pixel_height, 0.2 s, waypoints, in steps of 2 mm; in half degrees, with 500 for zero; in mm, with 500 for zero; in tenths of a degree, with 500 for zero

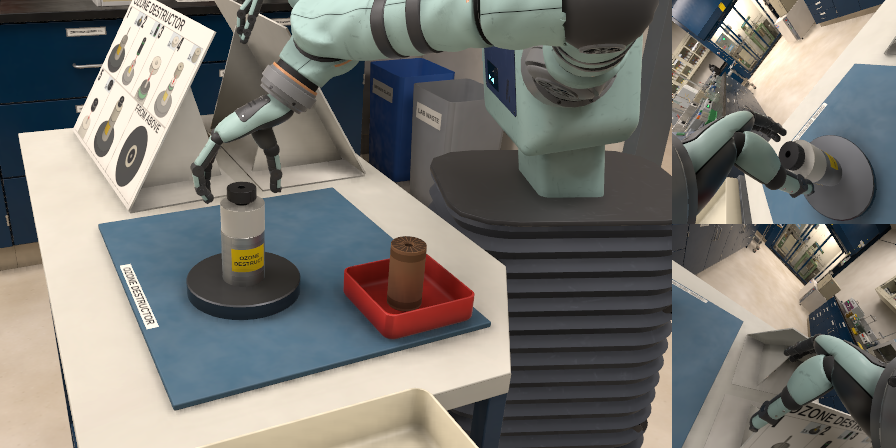R -82 227 1118, 0 100 0, -100 0 -6, 81, tips 13 -10 103, 18 89 104, 3 90 105. L -100 334 787, 0 100 0, 95 0 32, 70, tips 13 2 105, 18 -80 106, 4 -81 105. Base. Camera 1341, 1 43 90, 100 -3 0

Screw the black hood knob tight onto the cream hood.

R276036557500500500500 L243154523500499500499t500499500i500499500m500501500 B500500500
